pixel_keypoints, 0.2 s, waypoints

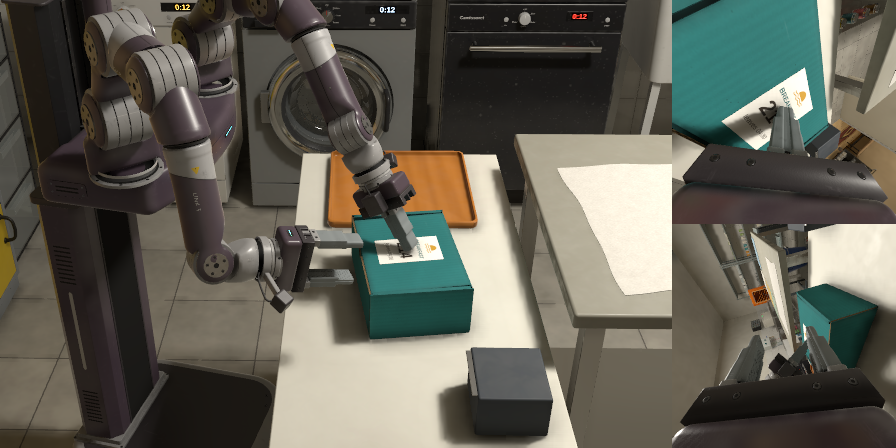R 20 56 1424, 93 1 37, -21 84 51, 60. L 130 32 1603, 47 86 22, 73 -24 -63, 0. Base. Camera 986, 0 -85 -53

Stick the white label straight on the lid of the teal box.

R440550500517520500506581500 L533433496567517496559521496 B500500500
